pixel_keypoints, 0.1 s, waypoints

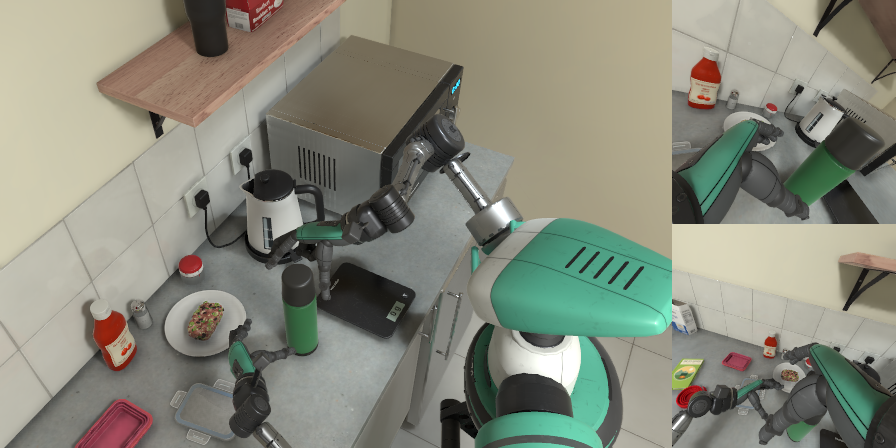R -67 96 1108, -33 85 40, -84 -46 28, 96, tips 15 -13 123, 24 106 124, 6 106 125, -10 40 66, -21 39 60. L -145 244 1317, 49 -26 83, 83 41 -36, 96, tips 15 13 123, 21 -106 124, 4 -106 125, -12 -107 122, -28 -105 102. Camera 1280, -1 -70 -72

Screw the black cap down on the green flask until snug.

done
